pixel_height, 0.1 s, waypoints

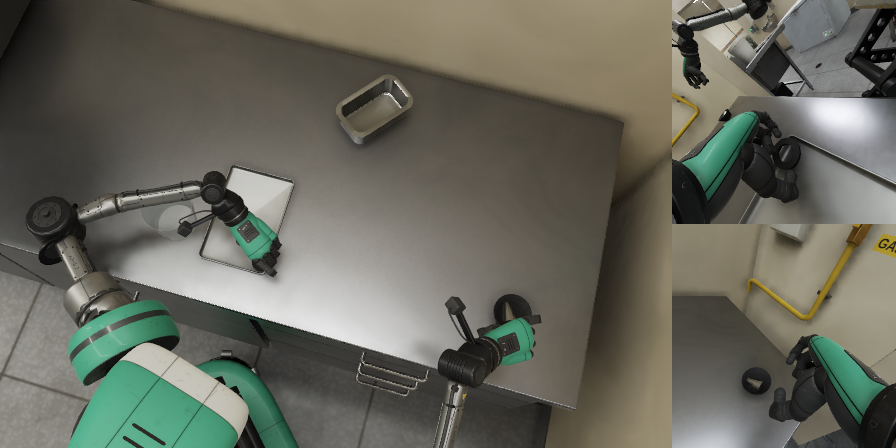R 329 1298 236, 13 93 33, 95 -21 23, 25, tips 16 19 107, 16 74 108, 6 44 74, -10 40 66, -21 39 60. L -168 1467 412, 18 98 -12, -62 21 76, 36, tips 15 -12 112, 15 -82 113, 6 -44 74, -10 -41 66, -21 -39 60. Camera 1481, 0 95 32, 100 0 0

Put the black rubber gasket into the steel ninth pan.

R506323182501501500501t500499500i501501500m500500499r500500500l500500500 L262260011499499500499t500498498i500501499m500500500r500500500l500500500
